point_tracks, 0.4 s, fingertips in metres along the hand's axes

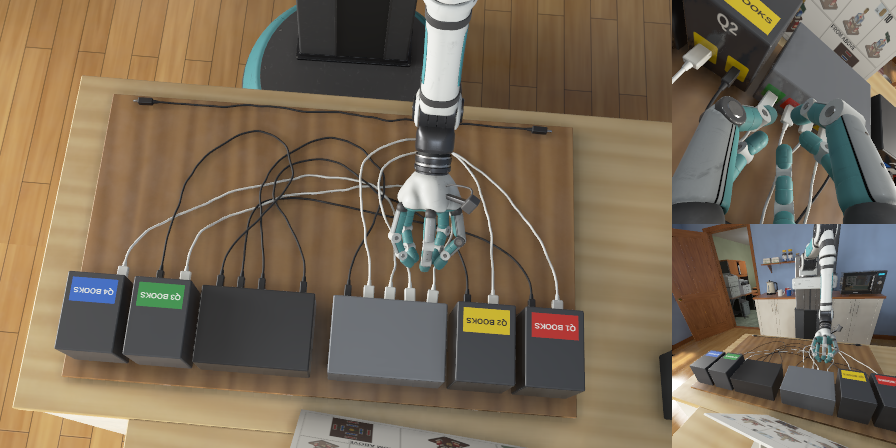R 148 58 1359, -6 96 26, -94 -15 32, 34, tips 0 -25 146, 23 -8 146, 14 20 146, -15 20 147, -24 -8 146. Base. Camera 1412, 0 -31 -95
0: (429.5, 188.0, 1.328)
1: (438.8, 260.3, 1.351)
2: (407.5, 255.1, 1.368)
3 thumb: (0.000, -0.025, 0.146)
4 index: (0.023, -0.008, 0.146)
5 middle: (0.014, 0.020, 0.146)
6 ring: (-0.015, 0.020, 0.147)
7 little: (-0.024, -0.008, 0.146)
base: (0.000, 0.000, 0.000)

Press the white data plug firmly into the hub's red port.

0: (422.5, 189.8, 1.331)
1: (431.8, 261.9, 1.354)
2: (400.6, 256.7, 1.371)
4 index: (0.023, -0.007, 0.146)
5 middle: (0.014, 0.021, 0.146)
6 ring: (-0.015, 0.021, 0.147)
7 little: (-0.024, -0.008, 0.147)
base: (0.000, 0.000, -0.001)
